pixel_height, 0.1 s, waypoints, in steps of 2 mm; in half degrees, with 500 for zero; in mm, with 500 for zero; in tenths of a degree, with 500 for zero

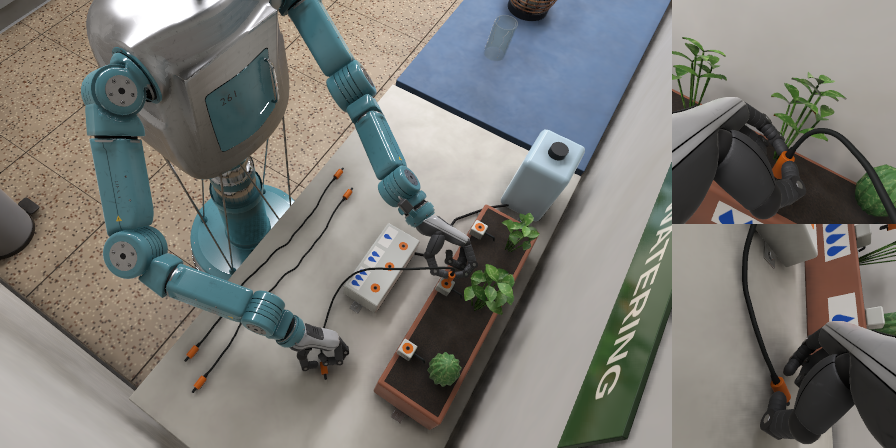R -1 1069 233, 9 87 -48, 98 0 19, 13, tips 17 27 106, 17 67 108, 7 44 74. L 257 911 373, 0 41 -91, -100 0 0, 3, tips 19 -33 107, 20 -57 108, 6 -46 62. Base. Camera 1914, 2 88 48, 100 -2 0

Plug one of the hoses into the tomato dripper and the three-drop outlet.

R323367420500500500501t500500500i500501500m500500500 L451279502500500500497t501491496i501510494m500500499 B500500500
